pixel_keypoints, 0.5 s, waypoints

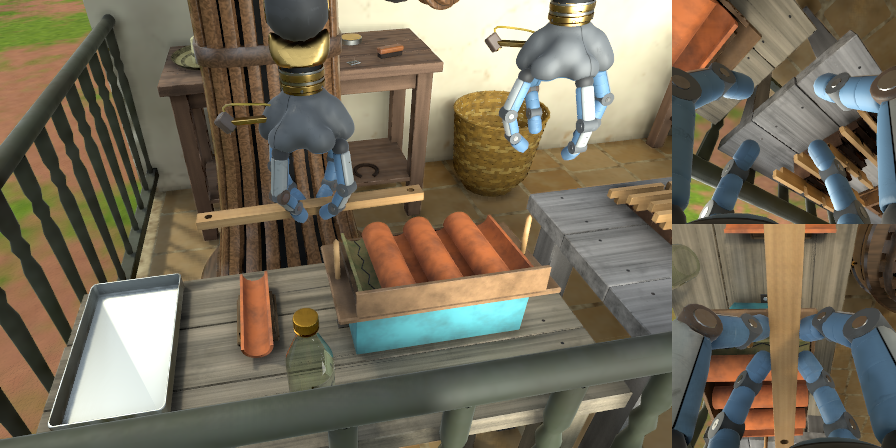R -36 -32 756, 4 83 56, 58 -47 66, 35, tips 0 -28 178, 27 2 178, 2 27 178, -26 -2 177. L 354 -145 809, 10 82 57, -18 -54 82, 81, tips 0 50 179, 50 0 179, 0 -50 179, -50 0 179. Camera 655, -3 -80 -60

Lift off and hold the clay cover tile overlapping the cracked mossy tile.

R383373517386486525405468511t500511494i485489492m492485492r513508493 L661311475650399473657441475t500499499i500500500m500500500r500500500
